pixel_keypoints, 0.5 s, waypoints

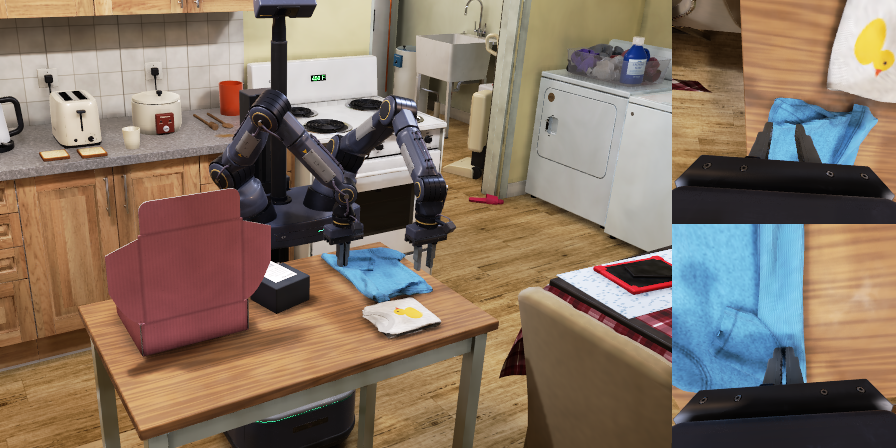R 19 112 2134, -3 92 39, -87 17 -46, 5. L 244 112 2006, -4 92 38, -87 16 -47, 31. Base. Camera 943, 3 -92 -38

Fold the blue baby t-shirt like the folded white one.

R502502496505557497495560495 B500500500
